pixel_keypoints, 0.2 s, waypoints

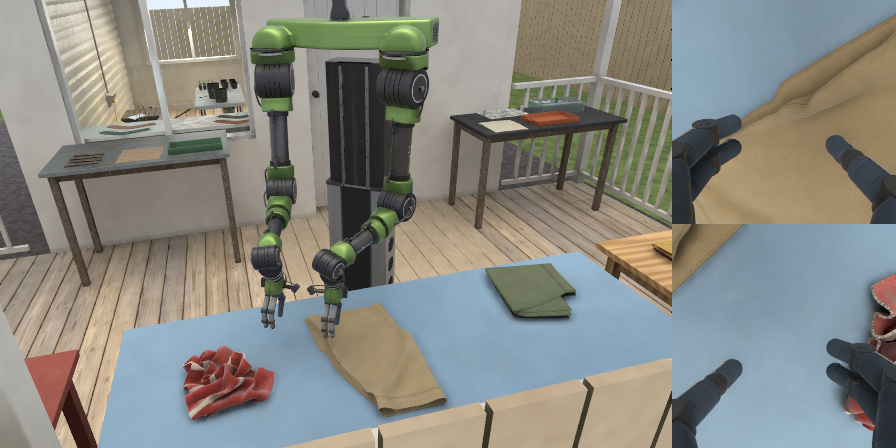R -198 304 1567, -3 98 22, -27 20 -94, 72, tips 0 -45 146, 12 44 147, -12 44 147. L -9 321 1517, -3 97 22, 26 -21 94, 73, tips 0 45 146, 12 -44 147, -12 -44 146. Base. Camera 1857, -4 -89 -45

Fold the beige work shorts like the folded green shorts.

R439586500443631497434646503t500499500i500500500m500500500 L497597500500641503492661497t500501500i500499500m500500500 B500500508
